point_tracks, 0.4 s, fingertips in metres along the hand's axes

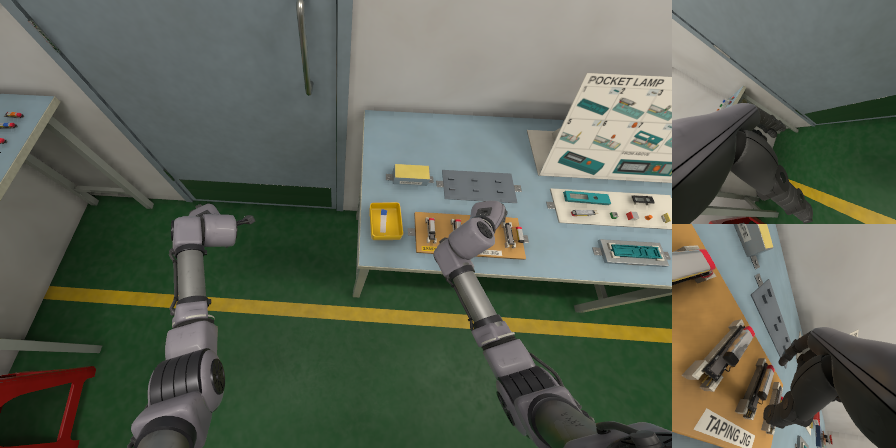R 432 6 844, 63 36 69, 16 -93 34, 39, tips 15 9 125, 24 83 126, 5 43 74, -11 40 66, -27 38 59. L -356 13 886, -20 44 88, 60 76 -24, 96, tips 15 12 123, 26 -105 124, 5 -106 125, -16 -106 122, -40 -102 103. Base. Camera 1644, 0 -42 -91
0: (474.8, 208.4, 0.762)
1: (488.3, 234.9, 0.834)
2: (488.1, 215.5, 0.854)
3 thumb: (0.015, 0.009, 0.125)
4 index: (0.024, 0.083, 0.126)
5 middle: (0.005, 0.043, 0.074)
6 ring: (-0.011, 0.040, 0.066)
7 little: (-0.027, 0.038, 0.059)
10: (207.6, 207.9, 0.781)
11: (224.7, 242.7, 0.872)
12: (205.0, 212.6, 0.900)
13 thumb: (0.015, 0.012, 0.123)
14 index: (0.026, -0.105, 0.124)
15 middle: (0.005, -0.106, 0.125)
16 ring: (-0.016, -0.106, 0.122)
17 little: (-0.040, -0.102, 0.103)
base: (0.000, 0.000, 0.000)

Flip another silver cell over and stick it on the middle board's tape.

0: (483.7, 210.0, 0.748)
1: (489.6, 237.9, 0.829)
2: (489.4, 218.4, 0.850)
3 thumb: (0.015, 0.010, 0.124)
10: (207.7, 208.0, 0.781)
11: (224.8, 242.7, 0.872)
12: (205.1, 212.7, 0.900)
